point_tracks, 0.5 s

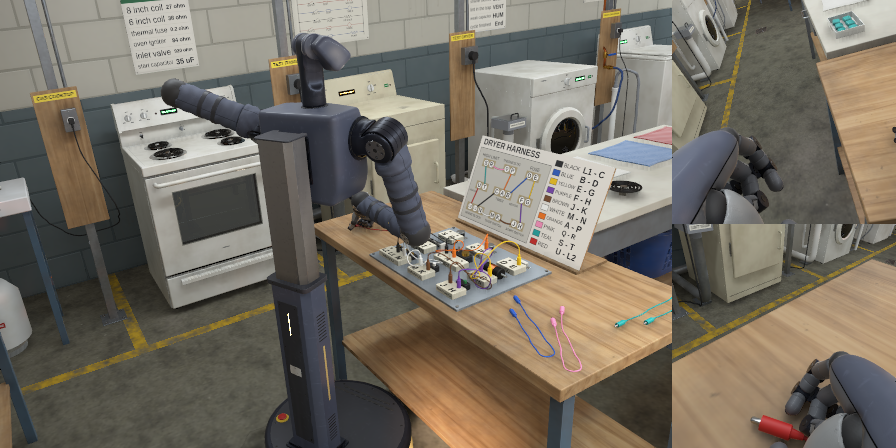R 74 13 2257, -34 71 62, 58 -36 73, 13, tips 18 27 106, 17 67 107, 7 44 74, -10 40 66, -21 39 60. L -222 -268 2260, 31 94 12, -73 32 -61, 14, tips 17 -27 106, 17 -67 108, 6 -44 74, -10 -40 66, -22 -39 60. Base. Camera 865, -8 -92 -38
0: (365.5, 203.8, 2.184)
1: (351.6, 228.0, 2.245)
2: (356.4, 224.9, 2.270)
3: (0.018, 0.027, 0.106)
4: (0.017, 0.067, 0.107)
5: (0.007, 0.044, 0.074)
6: (-0.010, 0.040, 0.066)
7: (-0.021, 0.039, 0.060)
10: (267.7, 124.2, 2.246)
11: (274.3, 155.0, 2.250)
12: (281.2, 152.9, 2.270)
13: (0.017, -0.027, 0.106)
14: (0.017, -0.067, 0.108)
15: (0.006, -0.044, 0.074)
16: (-0.010, -0.040, 0.066)
17: (-0.022, -0.039, 0.060)
base: (0.000, 0.000, 0.000)

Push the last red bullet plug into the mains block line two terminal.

0: (365.7, 204.0, 2.184)
1: (352.4, 227.8, 2.249)
2: (356.0, 225.5, 2.267)
3: (0.017, 0.032, 0.106)
4: (0.018, 0.060, 0.107)
6: (-0.010, 0.040, 0.065)
10: (267.7, 124.2, 2.246)
11: (274.3, 155.1, 2.250)
12: (281.2, 152.9, 2.271)
13: (0.016, -0.027, 0.107)
16: (-0.010, -0.040, 0.065)
17: (-0.021, -0.040, 0.060)
